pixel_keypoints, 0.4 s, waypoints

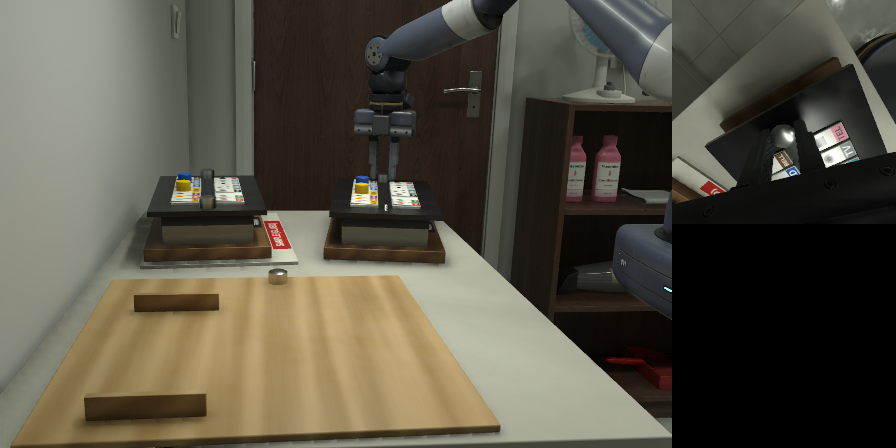R 91 -99 1340, -3 98 22, 96 9 -26, 24. Base. Camera 308, 2 -97 -23

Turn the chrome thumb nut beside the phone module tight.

R547330501542421509548424494 B500500500
